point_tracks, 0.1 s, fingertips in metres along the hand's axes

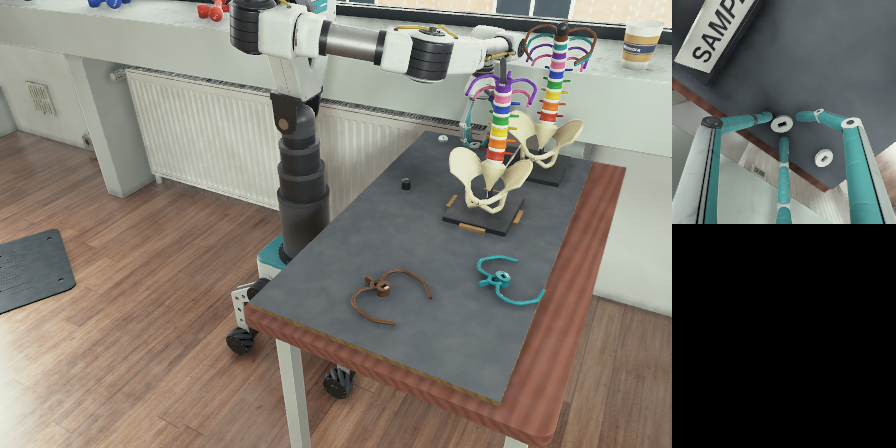R 408 -241 1570, 3 83 55, -94 -16 30, 42, tips 0 -27 199, 23 14 199, -24 14 200. Base. Camera 1451, -4 -83 -55
0: (477.7, 102.6, 1.504)
1: (483.7, 142.6, 1.561)
2: (462.4, 140.2, 1.579)
3 thumb: (0.000, -0.027, 0.199)
4 index: (0.023, 0.014, 0.199)
5 middle: (-0.024, 0.014, 0.200)
base: (0.000, 0.000, 0.000)

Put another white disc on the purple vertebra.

0: (478.0, 102.6, 1.503)
1: (484.0, 141.9, 1.565)
2: (462.6, 141.0, 1.575)
4 index: (0.024, 0.015, 0.199)
